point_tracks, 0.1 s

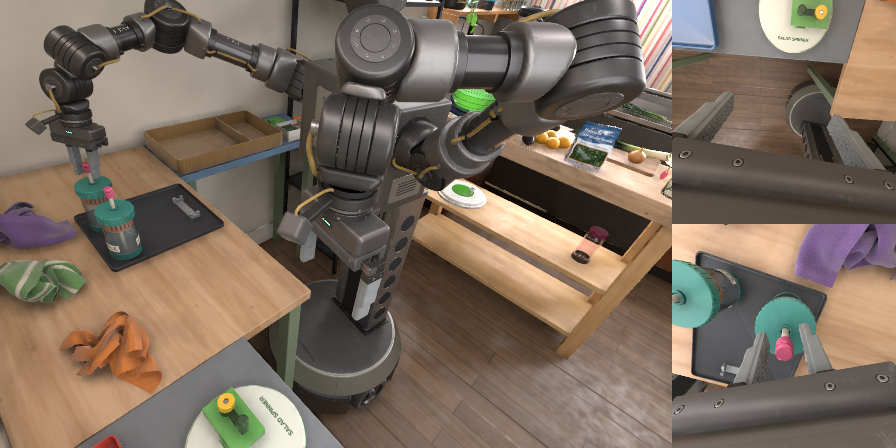R -618 -131 905, -14 84 52, -97 -23 11, 36. L -5 74 492, -13 79 60, -60 -54 58, 110. Base. Camera 698, 13 -79 -61
0: (75.4, 122.7, 0.843)
1: (96.4, 172.7, 0.902)
2: (76.4, 167.8, 0.909)
10: (344.0, 205.6, 0.420)
11: (304.8, 249.7, 0.530)
12: (362.5, 310.9, 0.454)
base: (0.000, 0.000, 0.000)

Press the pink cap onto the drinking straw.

0: (74.4, 119.9, 0.839)
1: (95.6, 170.4, 0.898)
2: (75.5, 165.4, 0.904)
10: (344.1, 205.8, 0.420)
11: (304.9, 249.9, 0.530)
12: (362.6, 311.1, 0.455)
